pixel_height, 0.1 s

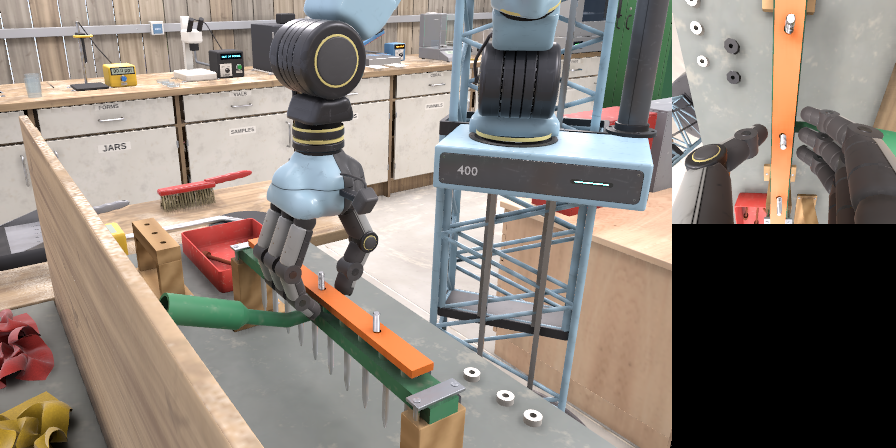R -22 343 677, 0 100 0, -85 0 -52, 42, tips 0 -34 176, 30 31 178, 0 31 178, -30 31 178. Camera 495, 0 36 93, 100 1 0

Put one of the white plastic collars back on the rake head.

R320281156500500500501t500500500i500500500m500500500r500500500
